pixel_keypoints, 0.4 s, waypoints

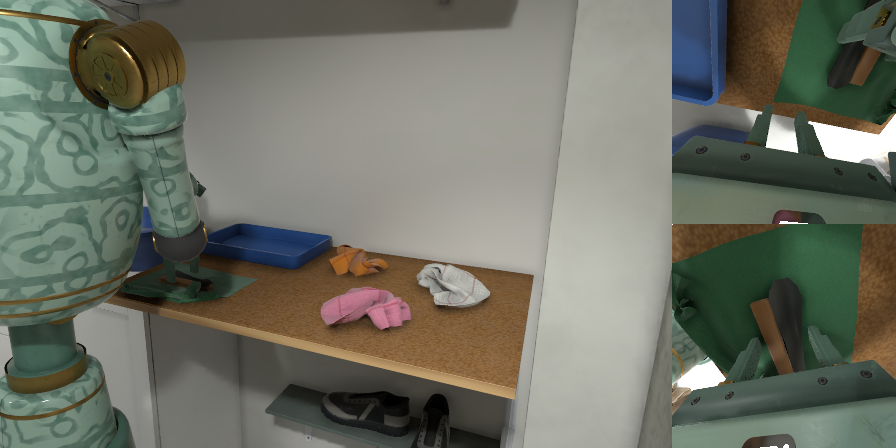R -369 117 1187, -2 97 26, 47 -22 86, 66. L -430 38 1300, -1 97 25, -41 22 -88, 32. Base. Camera 440, 1 -97 -25

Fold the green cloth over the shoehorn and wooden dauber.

R346482493335563494362548493 L334453500333524499343516501 B500500500
